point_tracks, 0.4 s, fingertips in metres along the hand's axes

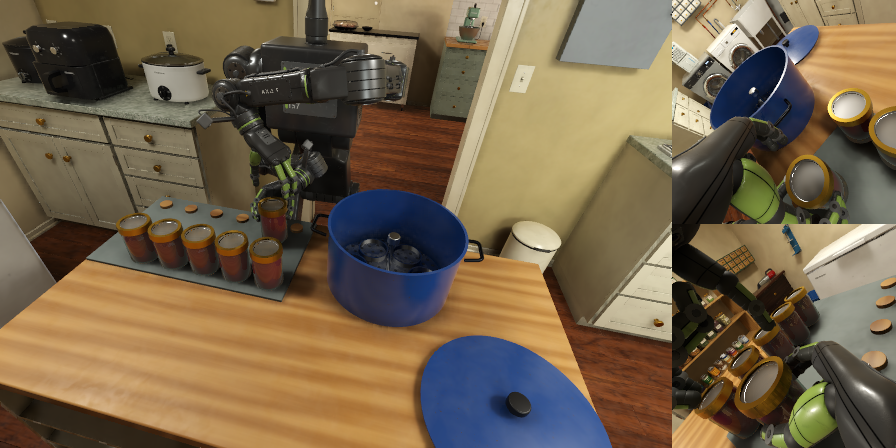R -162 -23 850, 3 82 -56, -100 0 -6, 61, tips 15 9 124, 24 85 125, 5 85 125, -10 43 56, -22 42 51. L -156 -89 795, -3 80 60, -86 -33 39, 82, tips 15 2 124, 24 -96 125, 6 -96 125, -10 -40 66, -21 -39 60. Base. Camera 596, 5 -80 -60
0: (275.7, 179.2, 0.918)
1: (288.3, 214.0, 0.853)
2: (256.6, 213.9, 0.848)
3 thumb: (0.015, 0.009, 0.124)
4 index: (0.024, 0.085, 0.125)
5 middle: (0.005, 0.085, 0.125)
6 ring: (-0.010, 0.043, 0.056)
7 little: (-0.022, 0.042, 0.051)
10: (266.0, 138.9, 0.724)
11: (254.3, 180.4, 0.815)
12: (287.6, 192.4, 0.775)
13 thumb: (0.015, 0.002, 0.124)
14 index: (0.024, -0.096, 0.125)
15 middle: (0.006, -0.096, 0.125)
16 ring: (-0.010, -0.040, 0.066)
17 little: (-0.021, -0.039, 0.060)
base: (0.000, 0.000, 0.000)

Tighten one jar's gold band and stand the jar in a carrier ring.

0: (277.9, 178.9, 0.917)
1: (287.8, 213.7, 0.852)
2: (261.9, 213.6, 0.847)
3 thumb: (0.018, 0.039, 0.119)
4 index: (0.023, 0.071, 0.124)
5 middle: (0.005, 0.069, 0.122)
10: (269.2, 138.9, 0.722)
11: (256.7, 180.3, 0.814)
12: (290.3, 192.5, 0.774)
base: (0.000, 0.001, 0.000)
